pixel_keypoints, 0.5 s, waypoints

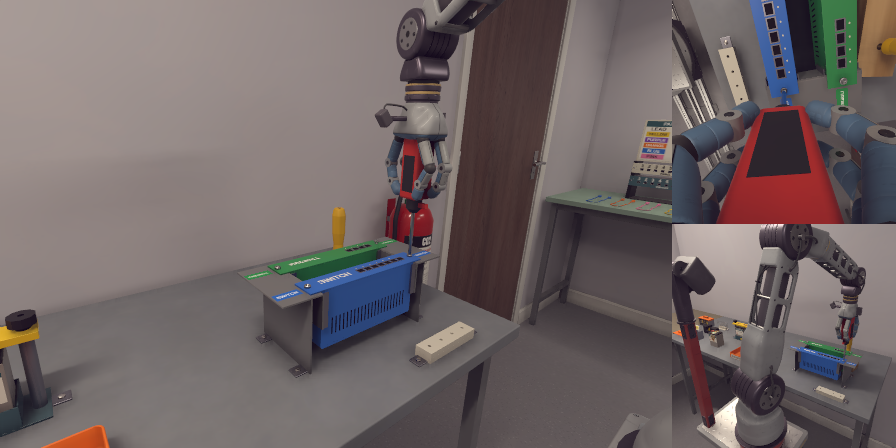R 143 -64 666, -2 96 28, -50 -25 83, 34, tips 19 -26 146, 18 24 146, -18 27 146, -18 -25 146. Base. Camera 377, 3 -96 -27

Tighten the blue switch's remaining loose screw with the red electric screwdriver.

R583350504585454513571449494t500524491i502470487m502466486r502533486 B500500500
